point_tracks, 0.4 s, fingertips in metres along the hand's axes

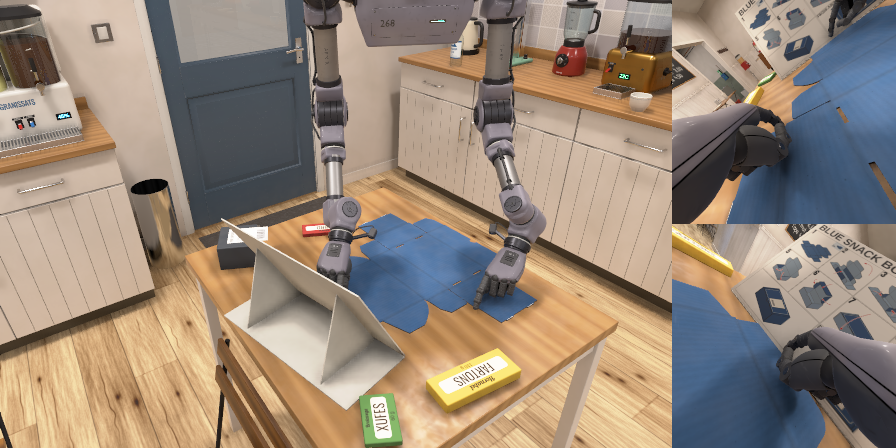R 8 186 1256, -3 96 29, -25 28 -93, 0, tips 32 78 95, 26 111 122, 5 40 64, -11 37 59, -27 36 55. L 396 192 1242, -8 92 38, 63 -24 73, 0, tips 32 -78 95, 26 -110 121, 5 -40 64, -11 -38 59, -27 -36 55. Base. Camera 810, -4 -86 -51
0: (339.3, 251.2, 1.221)
1: (339.0, 293.1, 1.266)
2: (337.1, 296.3, 1.247)
3 thumb: (0.032, 0.078, 0.095)
4 index: (0.026, 0.111, 0.122)
5 middle: (0.005, 0.040, 0.064)
6 ring: (-0.011, 0.037, 0.059)
7 little: (-0.027, 0.036, 0.055)
10: (499.5, 255.9, 1.197)
11: (491.2, 296.5, 1.250)
12: (488.1, 299.3, 1.235)
13 thumb: (0.032, -0.078, 0.095)
14 index: (0.026, -0.110, 0.121)
15 middle: (0.005, -0.040, 0.064)
16 ring: (-0.011, -0.038, 0.059)
17 little: (-0.027, -0.036, 0.055)
base: (0.000, 0.000, 0.000)

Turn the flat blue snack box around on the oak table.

0: (338.0, 251.4, 1.222)
1: (337.8, 293.2, 1.267)
2: (335.8, 296.4, 1.248)
3 thumb: (0.033, 0.078, 0.095)
4 index: (0.026, 0.112, 0.121)
10: (501.6, 252.4, 1.214)
11: (493.6, 292.3, 1.268)
12: (490.6, 295.1, 1.254)
13 thumb: (0.032, -0.078, 0.094)
14 index: (0.025, -0.096, 0.125)
17 little: (-0.027, -0.036, 0.054)
